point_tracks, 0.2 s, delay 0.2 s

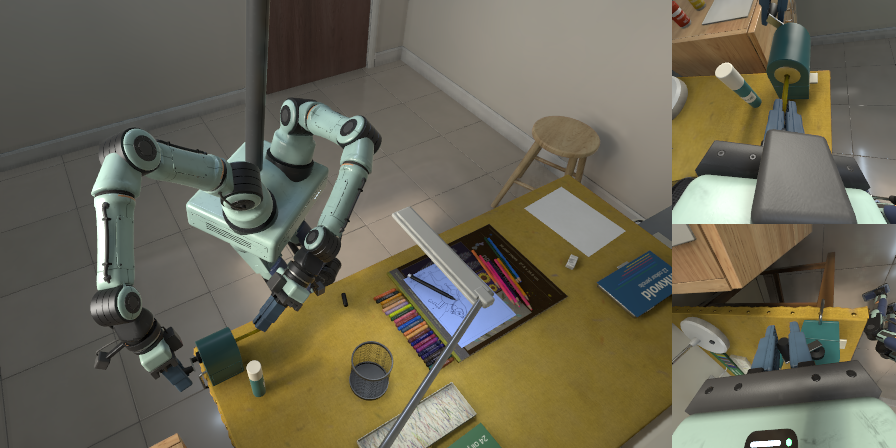R -313 314 945, 33 76 55, -48 -37 79, 18. L -166 222 1045, -61 79 -1, -48 -37 80, 7. Camera 1015, 2 -68 -73
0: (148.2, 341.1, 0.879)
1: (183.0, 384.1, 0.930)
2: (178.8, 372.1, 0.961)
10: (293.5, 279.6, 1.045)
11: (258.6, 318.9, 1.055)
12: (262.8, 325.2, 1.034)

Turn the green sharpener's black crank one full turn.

0: (155.8, 355.5, 0.921)
1: (188.4, 395.4, 0.974)
2: (184.7, 384.9, 1.001)
10: (292.8, 280.0, 1.045)
11: (258.3, 319.9, 1.052)
12: (261.4, 324.7, 1.036)
